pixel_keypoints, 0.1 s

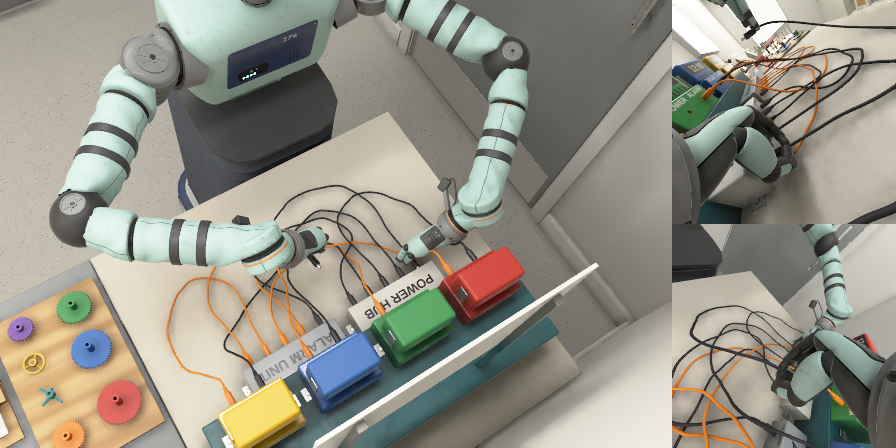R -52 56 1239, -8 41 91, 85 -45 28, 0, tips 14 33 90, 16 44 92, 5 38 53. L 144 67 1385, -26 40 88, 76 -47 44, 0, tips 14 -32 90, 16 -44 92, 5 -38 53. Base. Camera 1290, 8 -41 -91

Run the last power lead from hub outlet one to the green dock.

R474504500465549499476539501t504521485i505480483m500500500 L593516498576545499567554497t504479486i505520483m500500500 B500500500
